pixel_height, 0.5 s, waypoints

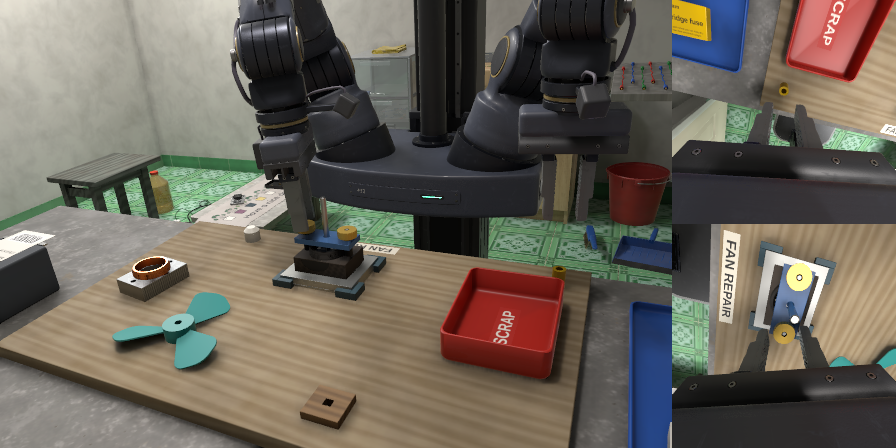R -71 283 688, 7 100 -4, -13 -3 -99, 36. L 249 262 595, 0 100 0, -96 0 28, 26. Base. Camera 386, -4 40 92, 100 9 0

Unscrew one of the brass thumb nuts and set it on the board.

R304221096507587497477 L564207125 B500500500
